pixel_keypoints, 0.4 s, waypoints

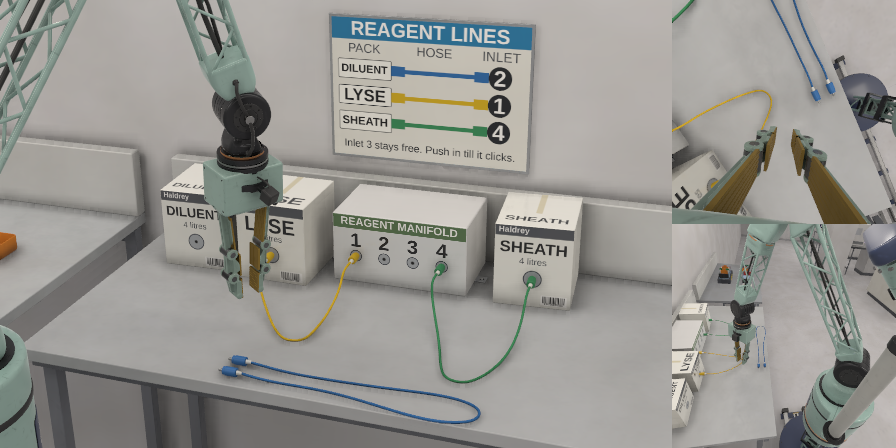R -165 104 2057, -1 88 47, -83 25 -50, 31. Base. Camera 1909, -2 -92 -39

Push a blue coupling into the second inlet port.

R407546465413626468399644460 B500500500
